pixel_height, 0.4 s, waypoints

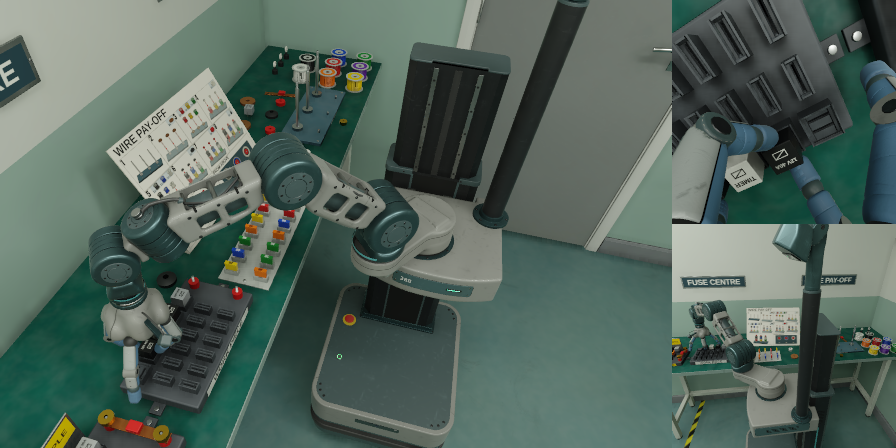R -320 806 473, -4 100 0, -100 -4 -5, 22, tips 0 -20 155, 97 0 156, 0 21 156, -98 0 156. Base. Camera 869, 3 70 71, 100 -5 0

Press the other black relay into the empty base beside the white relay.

R146345065500499499507t500496500i500500500m500504500r499500500 B501500500
